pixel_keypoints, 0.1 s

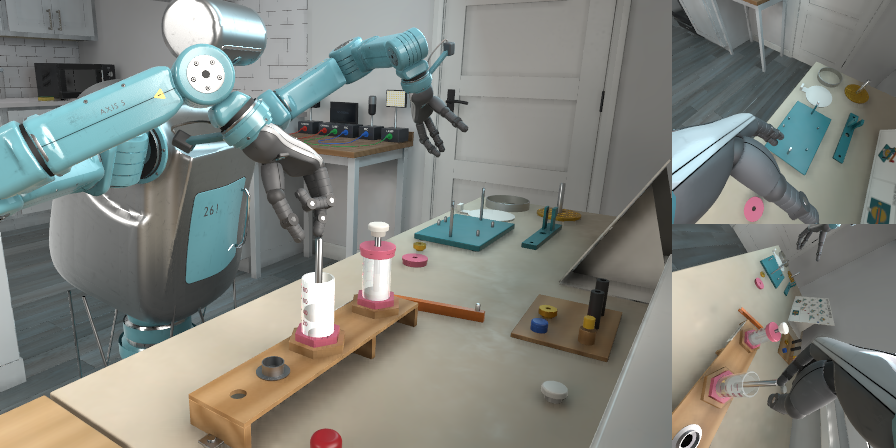R -35 6 694, 24 97 -2, 76 -18 62, 7, tips 15 31 124, 15 61 125, 7 44 74. L 253 -189 1208, 64 76 -4, 26 -26 -93, 96, tips 15 12 123, 21 -106 124, 4 -106 125. Base. Camera 400, 2 -96 -27

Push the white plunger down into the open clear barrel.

R450407509461545507481538511t500500500i499504501m500500500 L577311499625355499601387499 B500500500
